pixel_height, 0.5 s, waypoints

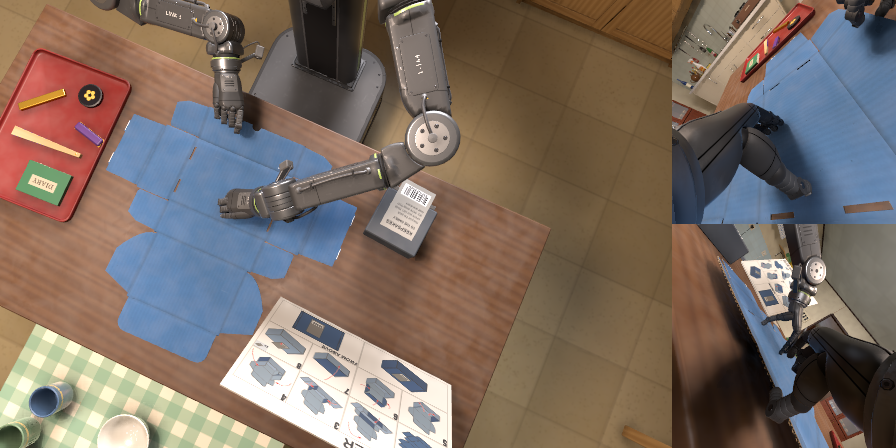R -226 1015 357, -17 82 -54, 25 -49 -83, 29, tips 12 10 91, 13 67 91, 5 37 63, -8 34 55, -18 33 50. L -195 1034 180, -3 100 -1, 99 3 -11, 81, tips 13 7 103, 18 -89 104, 3 -89 105, -11 -90 102, -24 -88 86. Base. Camera 1047, 1 99 13, 100 -1 0

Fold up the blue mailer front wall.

R220137075498500501496t497504498i500500500m500501500r500500500l500499500 L249203004501500497489t501499500i500500500m502510502l500500500 B500500500
